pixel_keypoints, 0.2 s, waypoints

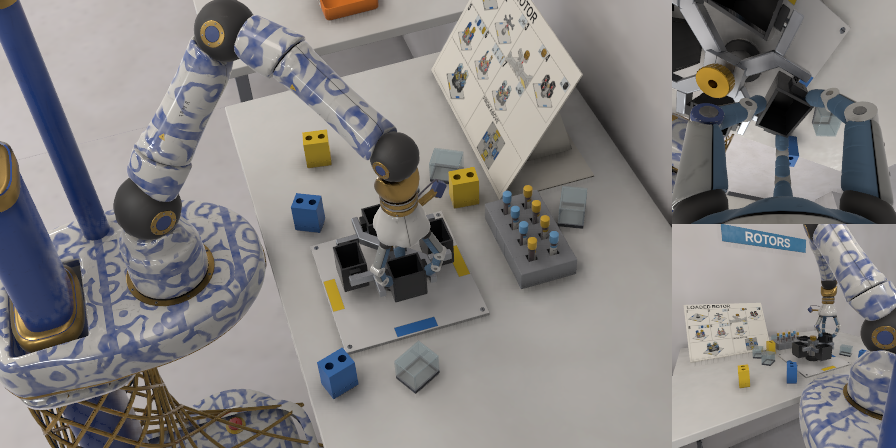R 116 71 1743, 11 68 72, 25 69 -68, 55, tips 0 -31 145, 34 16 146, -34 16 146. Base. Camera 2358, -11 -68 -73

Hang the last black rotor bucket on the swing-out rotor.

R563491502564546499574584505t500502500i485497497m515497496
